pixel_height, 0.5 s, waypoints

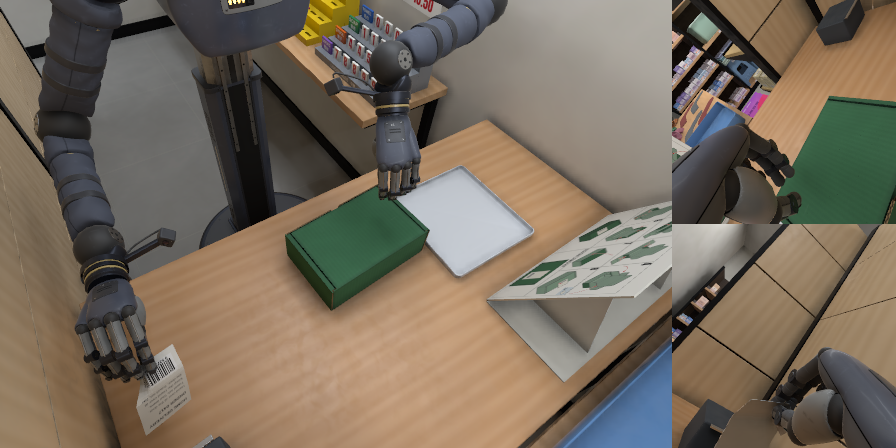R -242 572 186, 42 53 -74, 26 -85 -46, 0, tips 15 44 123, 21 53 125, 4 56 125, -12 50 121, -28 53 109. L 113 564 524, 6 100 -6, -8 7 99, 14, tips 15 -32 125, 21 -62 125, 4 -60 126, -13 -56 122, -28 -65 109. Base. Camera 734, 3 79 61, 100 -4 0

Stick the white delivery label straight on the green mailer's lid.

R146366160500500500500t501505499i499493498m500496498r500500499l500499500 L383188169500500500486t500489500i500510500m500509500r500505500l500511500 B500500500
